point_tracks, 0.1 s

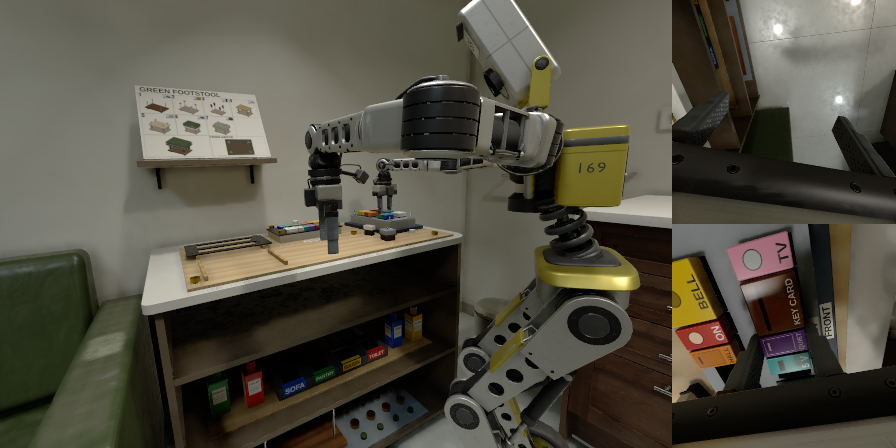R 227 -60 1385, 4 98 18, 84 -13 53, 43. L -16 36 639, 4 98 18, 18 17 -97, 110. Base. Camera 1075, -4 -98 -18
0: (383.6, 183.9, 1.364)
1: (378.8, 210.7, 1.369)
2: (389.0, 209.2, 1.402)
10: (324.6, 183.3, 0.618)
11: (332.5, 247.3, 0.576)
12: (323.2, 233.7, 0.702)
base: (0.000, 0.000, 0.000)

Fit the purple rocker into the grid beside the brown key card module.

0: (383.5, 184.0, 1.364)
1: (379.6, 210.8, 1.371)
2: (388.2, 209.5, 1.399)
